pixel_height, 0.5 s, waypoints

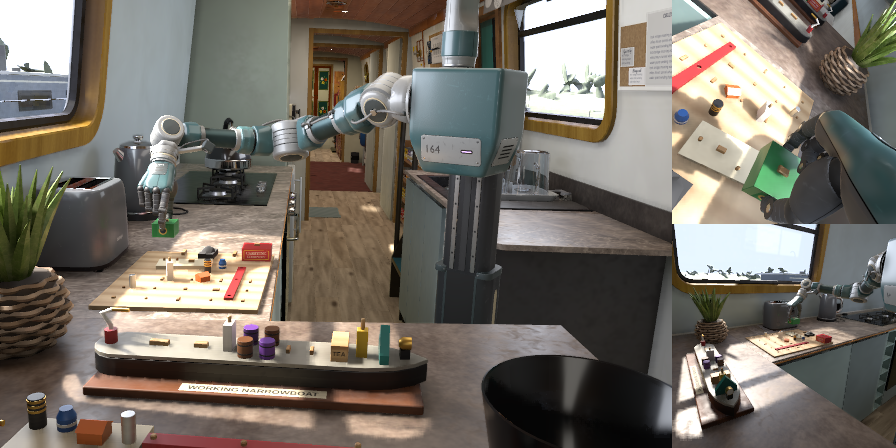R -384 312 1377, 0 100 -2, 5 -2 -100, 33, tips 15 14 124, 15 80 125, 6 44 69, -10 40 61, -21 39 55. Base. Camera 419, 1 21 98, 100 -4 0

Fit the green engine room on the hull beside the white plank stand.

R171234111499503499485t500514498i501486498m500500496r500500497l500501497 B500500500
